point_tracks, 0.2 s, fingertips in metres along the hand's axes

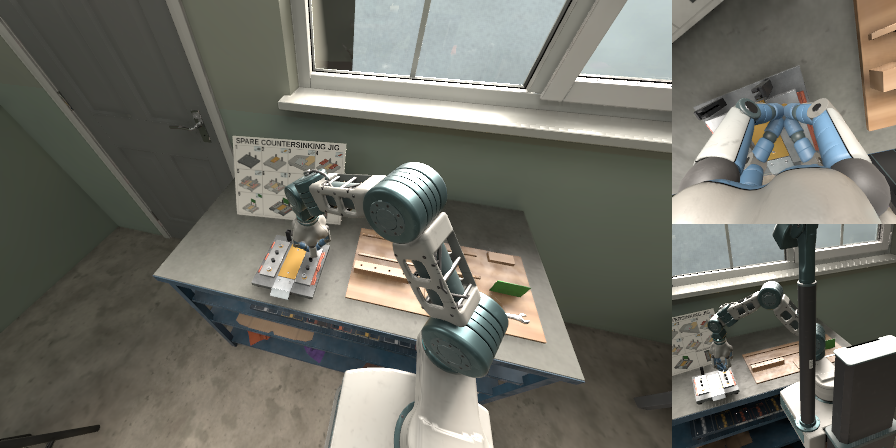R -75 75 811, 1 57 82, 18 81 -57, 6, tips 0 -13 158, 13 0 158, 0 13 158, -13 0 158. Base. Camera 728, 0 -67 -74
0: (308.4, 225.2, 0.713)
1: (311.3, 242.7, 0.818)
2: (312.3, 249.7, 0.803)
3 thumb: (0.000, -0.013, 0.158)
4 index: (0.013, 0.000, 0.158)
5 middle: (0.000, 0.013, 0.158)
6 ring: (-0.013, 0.000, 0.158)
base: (0.000, 0.000, 0.000)

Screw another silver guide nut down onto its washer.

0: (308.5, 226.0, 0.715)
1: (311.0, 243.7, 0.820)
2: (313.1, 249.9, 0.807)
3 thumb: (0.000, -0.012, 0.157)
4 index: (0.012, 0.000, 0.158)
5 middle: (0.000, 0.012, 0.157)
6 ring: (-0.012, 0.000, 0.157)
